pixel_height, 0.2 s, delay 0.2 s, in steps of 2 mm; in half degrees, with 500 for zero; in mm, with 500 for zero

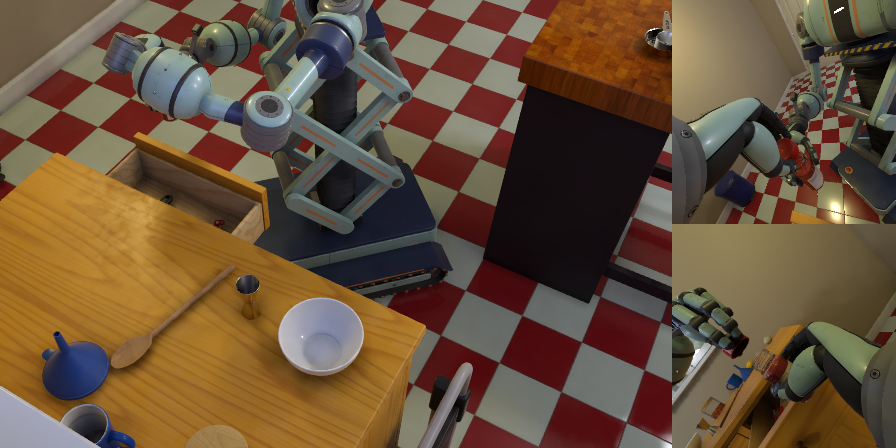R -392 1161 1347, 26 1 -97, -96 -3 -26, 36, tips 15 21 124, 20 72 125, 4 72 125, -12 71 122. L -388 1072 1334, 8 97 24, 1 24 -97, 31, tips 14 -20 124, 24 -66 125, 6 -68 125, -10 -43 56. Camera 2081, 0 77 64, 100 0 0

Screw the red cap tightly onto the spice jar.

R166097461500500500485t500523494i500490498m500491497r501497500 L159071504501499500485t501481496i499508498m500510496r500501501
